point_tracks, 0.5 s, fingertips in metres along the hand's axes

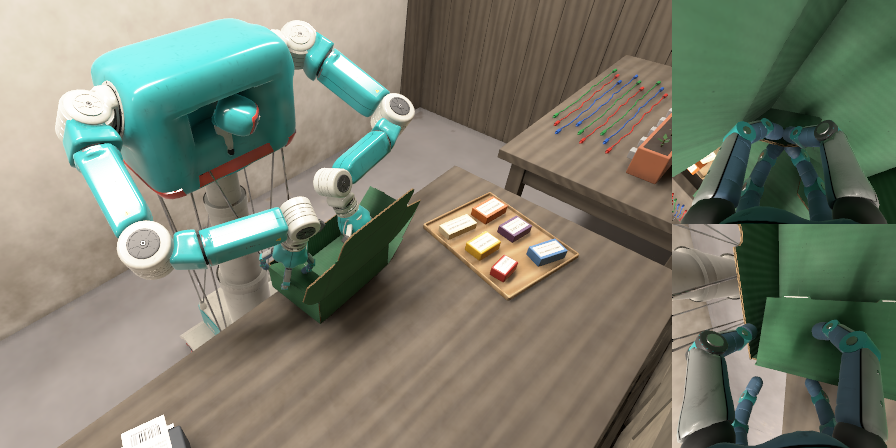R -121 105 1087, -23 54 81, 1 83 -55, 75, tips 0 -45 123, 46 0 123, 0 44 123, -44 0 123. L 84 57 1172, 43 71 56, -73 63 -25, 1, tips 0 8 117, 10 0 119, 0 -7 118, -7 0 118. Base. Camera 1676, -2 -74 -67
0: (291.8, 241.5, 0.990)
1: (285.2, 249.6, 1.113)
2: (283.3, 285.0, 1.061)
3 thumb: (0.000, -0.045, 0.123)
4 index: (0.046, 0.000, 0.123)
5 middle: (0.000, 0.044, 0.123)
6 ring: (-0.044, 0.000, 0.123)
10: (348.4, 211.1, 1.106)
11: (364.5, 247.7, 1.169)
12: (370.5, 242.3, 1.175)
13 thumb: (0.000, 0.008, 0.117)
14 index: (0.010, 0.000, 0.119)
15 middle: (0.000, -0.007, 0.118)
16 ring: (-0.007, 0.000, 0.118)
base: (0.000, 0.000, 0.000)

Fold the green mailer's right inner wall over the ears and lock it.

0: (281.1, 237.4, 1.014)
1: (284.6, 256.2, 1.133)
2: (283.1, 287.5, 1.065)
4 index: (0.045, 0.000, 0.123)
5 middle: (0.000, 0.045, 0.123)
6 ring: (-0.045, 0.000, 0.123)
10: (347.2, 215.1, 1.119)
11: (362.2, 250.9, 1.185)
12: (367.7, 246.0, 1.190)
13 thumb: (0.000, -0.013, 0.100)
14 index: (-0.025, 0.000, 0.084)
15 middle: (0.000, 0.025, 0.086)
16 ring: (0.025, 0.000, 0.085)
